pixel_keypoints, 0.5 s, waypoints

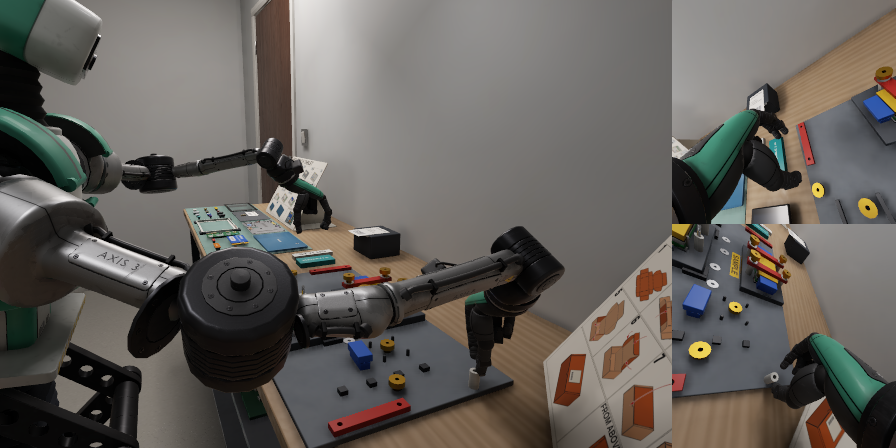R 217 205 618, 0 97 24, 10 -24 97, 14, tips 15 26 124, 15 67 125, 6 44 74, -10 40 66, -21 39 60. L -63 7 1068, 1 97 24, -82 14 -55, 62, tips 15 -8 124, 24 -85 125, 6 -85 125, -10 -40 66, -21 -39 60. Base. Camera 400, 1 -97 -23

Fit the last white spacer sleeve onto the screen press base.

R643611508639726515635710503t500505500i500495500m500500500r500500500l500500500 L474435500462506500488499500t500500500i500500500m500500500r500500499l499500500 B500500500
